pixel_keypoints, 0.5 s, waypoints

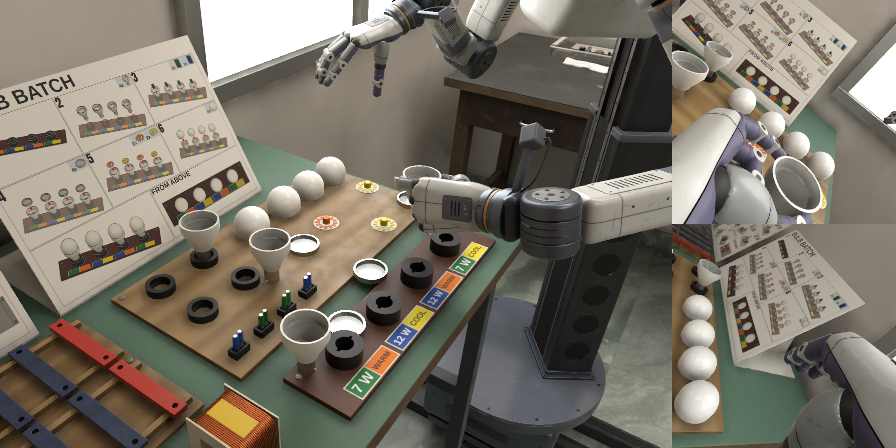R 32 -262 1074, -32 87 39, -83 -5 -55, 96, tips 15 -12 123, 21 106 124, 4 106 125, -13 107 122, -28 104 102. L 132 -66 856, -11 -28 95, 99 -4 11, 34, tips 15 -14 125, 15 -81 125, 6 -45 63, -10 -42 56, -22 -42 51. Base. Camera 1358, 1 -84 -55

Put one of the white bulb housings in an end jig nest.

R536196501540300500489282501t500500500 L609460501598433500573433502t501488499i501512499m500501501r500501501l500500500 B483512500
